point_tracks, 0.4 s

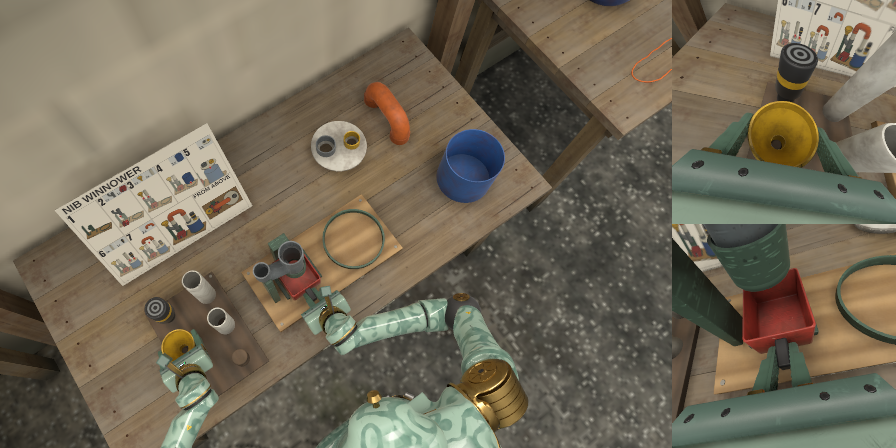R -65 189 1474, -42 -34 84, 82 -54 19, 16. L -395 305 1394, -43 -39 82, 83 -53 19, 83. Base. Camera 1495, 0 -33 -94
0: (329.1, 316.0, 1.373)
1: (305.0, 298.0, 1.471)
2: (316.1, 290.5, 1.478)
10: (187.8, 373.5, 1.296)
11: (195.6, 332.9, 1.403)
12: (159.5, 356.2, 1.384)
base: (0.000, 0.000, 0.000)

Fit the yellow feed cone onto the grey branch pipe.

0: (329.0, 315.8, 1.374)
1: (301.5, 300.3, 1.469)
2: (319.4, 288.1, 1.480)
10: (188.0, 373.4, 1.298)
11: (193.2, 334.6, 1.404)
12: (162.4, 354.5, 1.387)
